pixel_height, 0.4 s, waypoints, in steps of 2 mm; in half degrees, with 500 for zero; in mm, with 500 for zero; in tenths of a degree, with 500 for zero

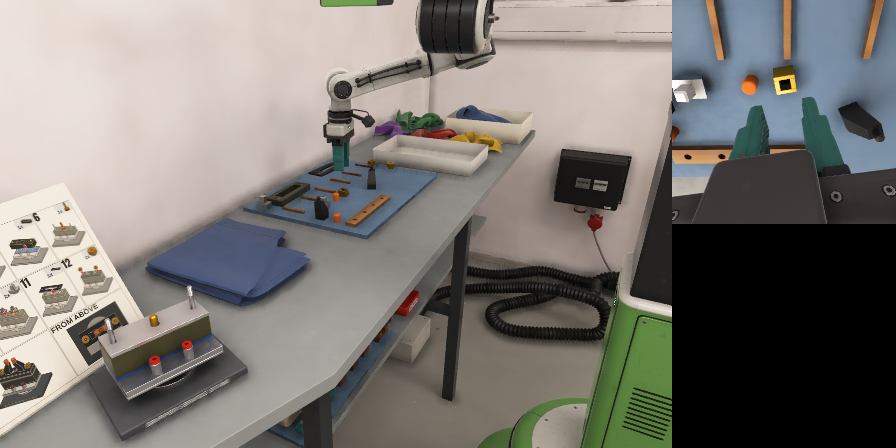R 3 440 1339, 0 100 0, 35 0 94, 32. Base. Camera 1397, -1 42 91, 100 3 0

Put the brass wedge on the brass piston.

R341189440501500500500 B500500500
